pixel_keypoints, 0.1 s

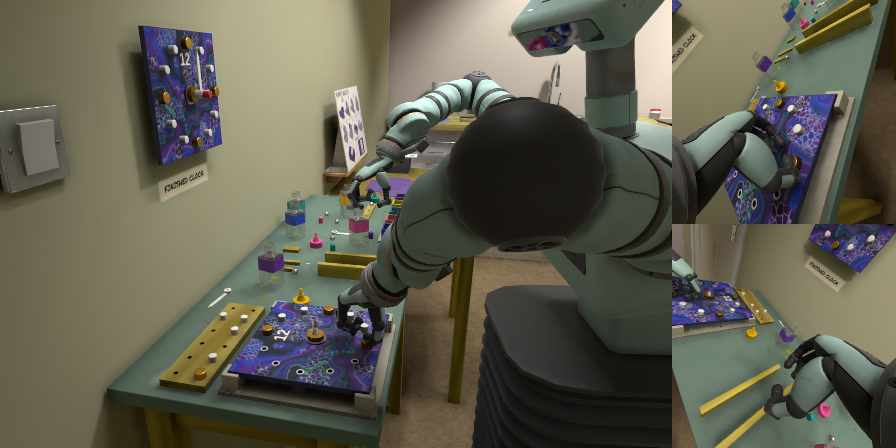R 73 -30 953, 6 99 9, -98 8 -18, 16, tips 13 19 90, 14 60 91, 5 36 62. L 36 177 691, 1 94 33, 73 22 -65, 7, tips 14 -26 88, 15 -55 91, 6 -36 61. Base. Camera 430, -1 -94 -34

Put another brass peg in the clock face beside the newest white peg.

R529392500t500500500i500500500m500500499 L518553497526665495510653501t500506506i500500500m500500500 B500500500
